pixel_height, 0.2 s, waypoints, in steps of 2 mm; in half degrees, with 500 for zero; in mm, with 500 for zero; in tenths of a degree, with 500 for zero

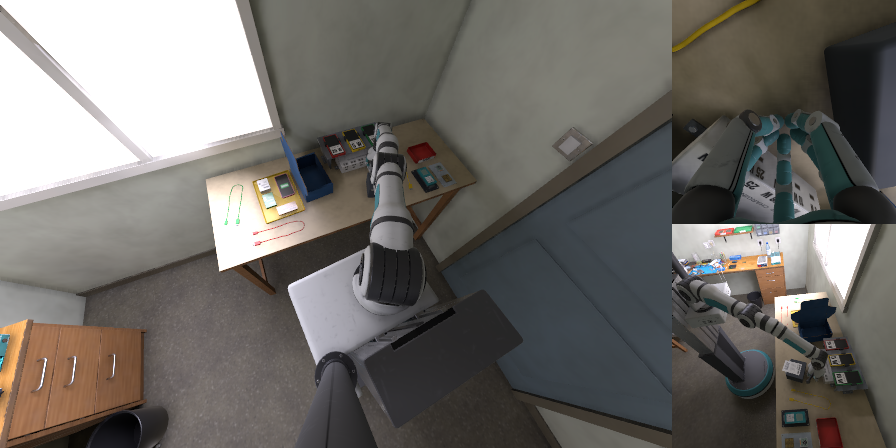R 209 951 836, 0 100 0, -95 0 -32, 13, tips 0 -14 146, 14 -5 147, 9 11 147, -9 12 147, -13 -5 147. Base. Camera 1824, 0 89 46, 100 0 0

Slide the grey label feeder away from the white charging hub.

R373169436500497500499t500500501i500501500m499500499r500500500l500500500
